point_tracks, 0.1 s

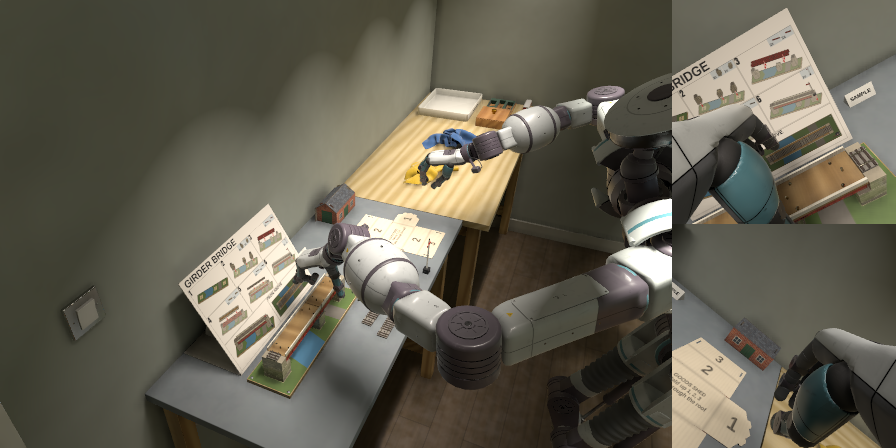R 341 -151 1885, -23 66 71, -89 -45 12, 14, tips 21 41 153, 30 75 154, 5 75 154. L -53 176 1483, 5 78 62, 91 22 -35, 85, tips 21 14 152, 22 -129 153, 8 -55 93. Camera 1939, -2 -84 -55
0: (441.6, 156.3, 1.799)
1: (433.3, 183.3, 1.883)
2: (424.7, 179.2, 1.887)
3: (0.021, 0.041, 0.153)
4: (0.030, 0.075, 0.154)
5: (0.005, 0.075, 0.154)
10: (313.2, 253.4, 1.409)
11: (333.2, 289.8, 1.465)
12: (300.1, 280.0, 1.502)
13: (0.021, 0.014, 0.152)
14: (0.022, -0.129, 0.153)
15: (0.008, -0.055, 0.093)

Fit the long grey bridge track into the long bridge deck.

0: (441.5, 156.3, 1.799)
1: (433.2, 183.3, 1.882)
2: (424.7, 179.2, 1.887)
10: (313.7, 252.6, 1.408)
11: (332.7, 288.8, 1.465)
12: (301.3, 279.6, 1.500)
13: (0.021, 0.006, 0.154)
14: (0.021, -0.126, 0.154)
